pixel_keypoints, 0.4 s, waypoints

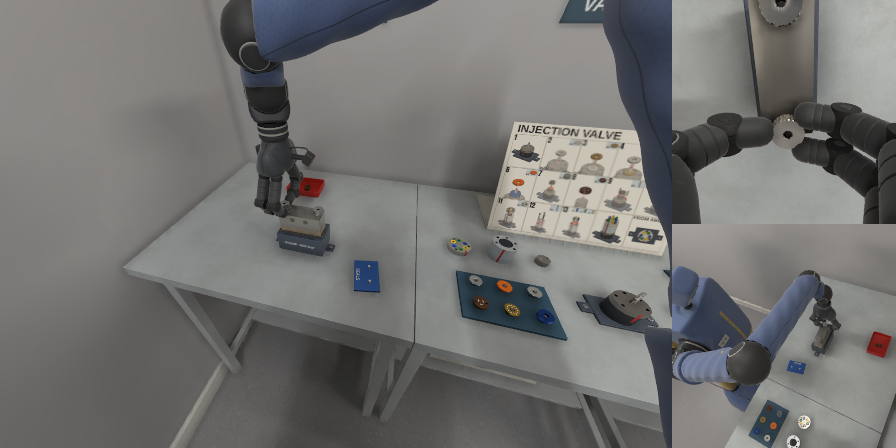R -127 -44 609, 0 76 65, -37 60 -71, 14, tips 0 -19 158, 15 17 160, -15 18 159. Base. Head 3 40. Camera 479, 0 -76 -65

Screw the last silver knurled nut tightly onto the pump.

R442409498454473484446475513t500507496i500496498m500494498 B500500500 E501500
